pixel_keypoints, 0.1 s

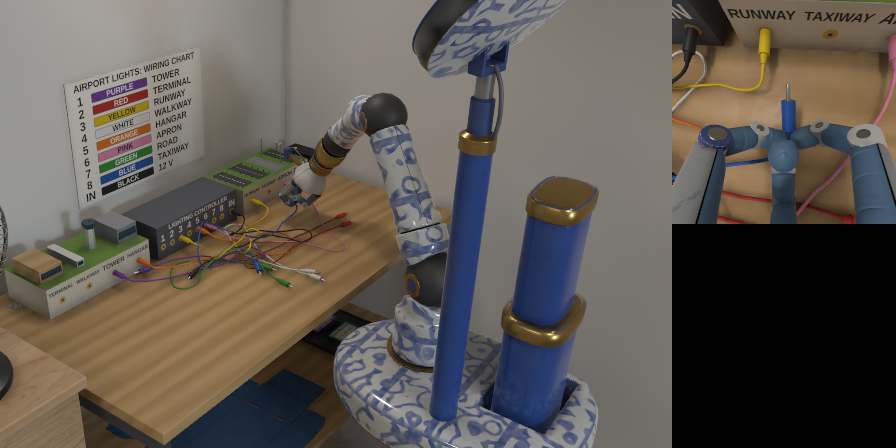R -116 -48 2065, -49 61 62, 80 4 59, 10, tips 0 -4 131, 10 9 131, 18 -10 96. Base. Camera 960, 4 -89 -46

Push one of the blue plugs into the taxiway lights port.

R476420521454465523461465520t500504497i498495498m500500500 B500500500
